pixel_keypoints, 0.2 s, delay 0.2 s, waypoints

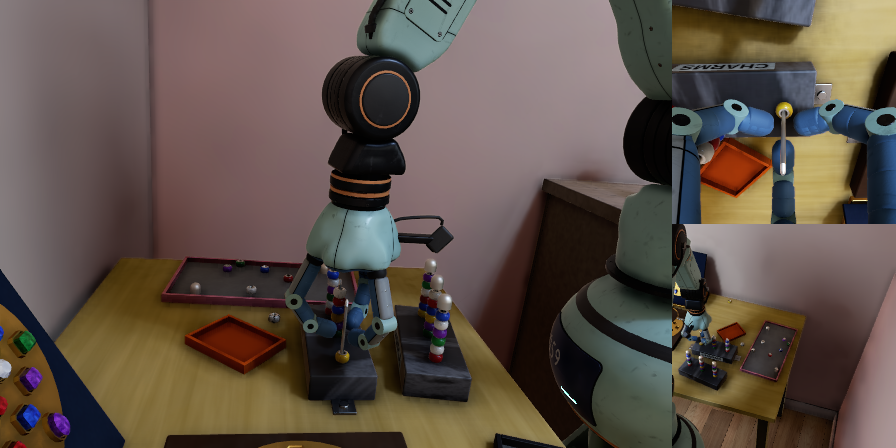R 10 121 531, -8 95 29, -41 24 -88, 19, tips 0 -17 132, 15 8 132, -15 8 132. Base. Camera 1150, 9 -95 -29

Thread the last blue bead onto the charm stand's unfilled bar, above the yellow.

R517412492513569489501584496t500501500i500500500m500500500 B500500500
